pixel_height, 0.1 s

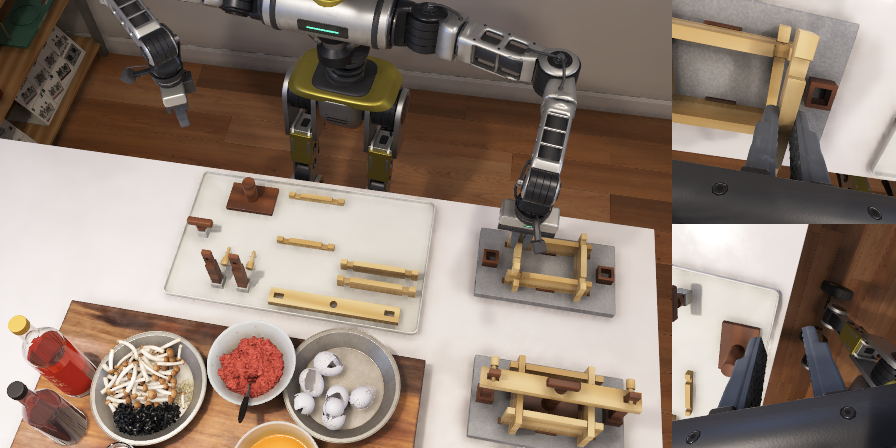R -396 1209 1010, 0 100 0, -27 0 96, 32. L 331 1301 717, -1 100 1, -97 -1 23, 11. Base. Camera 1432, -4 86 51, 100 4 0

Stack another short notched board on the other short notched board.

R182114223 L522245114500496499489 B500500500
